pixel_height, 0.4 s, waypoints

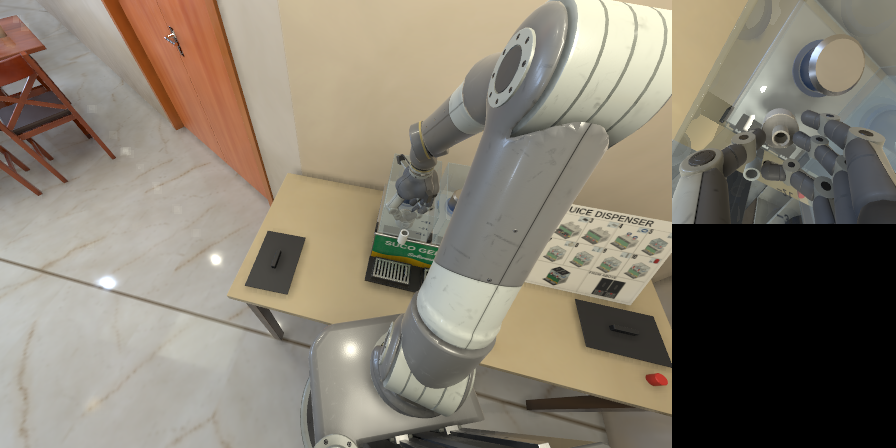R 225 678 516, 6 100 3, 94 -6 33, 35, tips 0 -36 175, 30 31 178, 0 22 177, -30 -16 152. Base. Camera 921, 0 82 57, 100 0 0

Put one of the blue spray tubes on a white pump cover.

R408210243500500500502t500505501i500500500m500507501r500500500 B500500500
